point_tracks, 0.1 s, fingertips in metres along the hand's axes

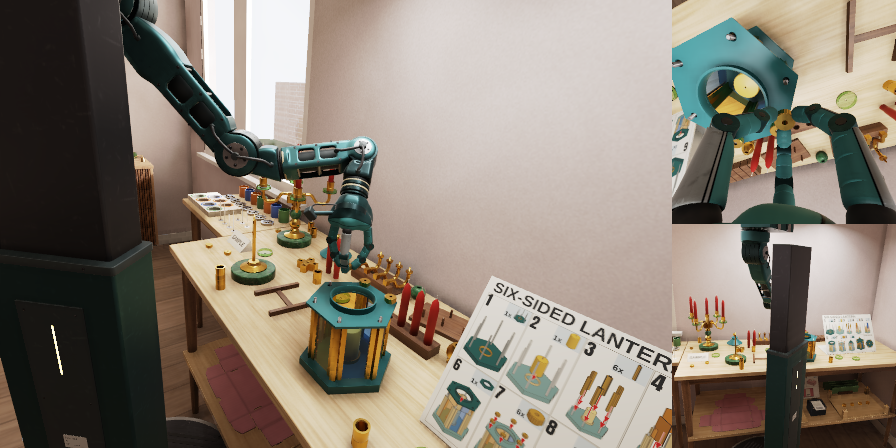R 24 88 781, -8 94 33, 21 -31 93, 19, tips 0 -17 152, 16 9 152, -15 9 153. Base. Camera 544, 9 -94 -33
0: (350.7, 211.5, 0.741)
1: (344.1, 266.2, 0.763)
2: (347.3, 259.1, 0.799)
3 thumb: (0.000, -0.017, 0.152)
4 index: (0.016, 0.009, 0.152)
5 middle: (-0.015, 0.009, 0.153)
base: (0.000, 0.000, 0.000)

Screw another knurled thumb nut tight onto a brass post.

0: (350.5, 216.8, 0.707)
1: (345.3, 272.7, 0.735)
2: (343.8, 267.5, 0.757)
3 thumb: (0.000, -0.003, 0.146)
4 index: (0.000, -0.002, 0.142)
5 middle: (0.002, -0.001, 0.143)
